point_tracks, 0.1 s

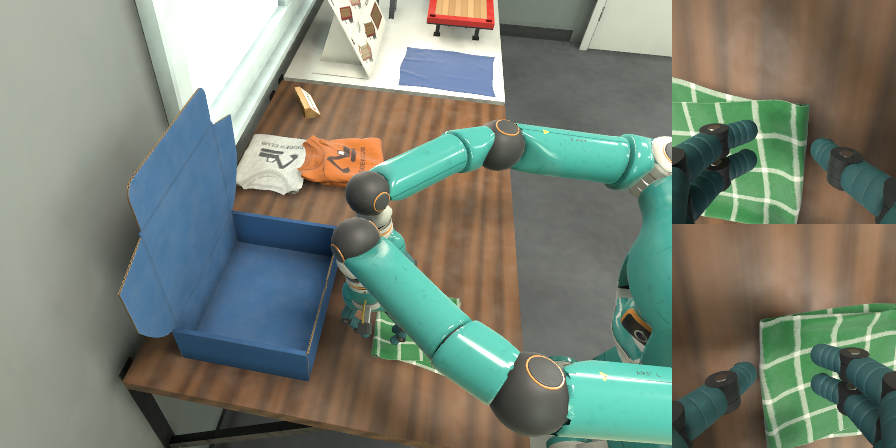R 100 116 956, 21 71 68, 96 -2 -27, 37, tips 0 -28 146, 12 26 147, -12 26 147. L 78 192 885, 21 71 67, -96 1 29, 37, tips 0 28 145, 12 -26 147, -12 -27 147. Base. Camera 825, 1 -69 -72
0: (377.6, 240.9, 0.875)
1: (372.3, 283.3, 0.964)
2: (401.8, 283.6, 0.948)
3: (0.000, -0.028, 0.146)
4: (0.012, 0.026, 0.147)
5: (-0.012, 0.026, 0.147)
10: (367.8, 289.1, 0.804)
11: (363.4, 329.9, 0.893)
12: (394.8, 331.5, 0.877)
13: (0.000, 0.028, 0.145)
14: (0.012, -0.026, 0.147)
15: (-0.012, -0.027, 0.147)
base: (0.000, 0.000, 0.000)

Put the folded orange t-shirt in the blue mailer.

0: (385.2, 233.5, 0.860)
1: (370.7, 276.0, 0.951)
2: (404.2, 278.5, 0.938)
3: (0.000, -0.031, 0.146)
4: (0.012, 0.030, 0.147)
5: (-0.012, 0.030, 0.147)
10: (375.8, 282.7, 0.789)
11: (361.4, 323.1, 0.880)
12: (397.2, 327.0, 0.866)
13: (0.000, 0.031, 0.145)
14: (0.012, -0.030, 0.147)
15: (-0.012, -0.030, 0.147)
